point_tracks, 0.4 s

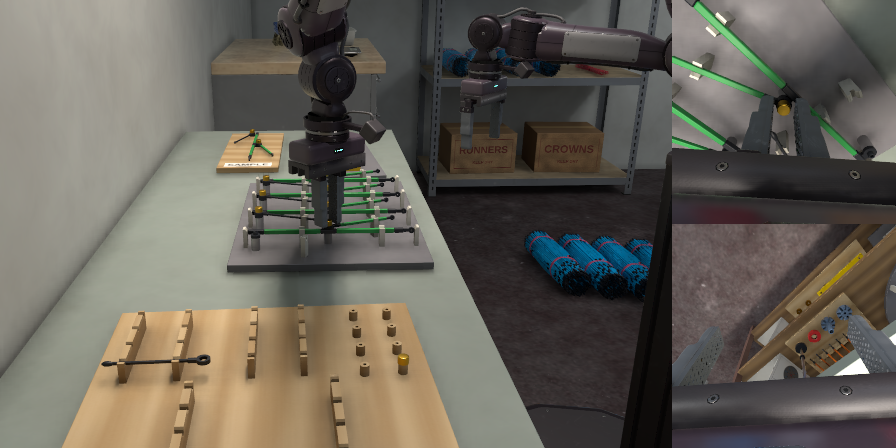R 296 -177 1431, 1 94 35, -63 27 -73, 110. L -12 -11 1056, 0 94 35, -74 23 -63, 18. Base. Camera 412, 0 -94 -35
0: (484.0, 77.0, 1.390)
1: (494.6, 130.7, 1.479)
2: (464.3, 142.4, 1.384)
10: (326.5, 137.3, 1.014)
11: (317.5, 218.3, 1.044)
12: (336.3, 212.6, 1.068)
base: (0.000, 0.000, 0.000)

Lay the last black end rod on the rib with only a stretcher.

0: (483.9, 77.0, 1.390)
1: (494.6, 130.8, 1.479)
2: (464.2, 142.4, 1.384)
10: (324.5, 123.4, 1.001)
11: (315.6, 205.9, 1.031)
12: (334.4, 200.3, 1.055)
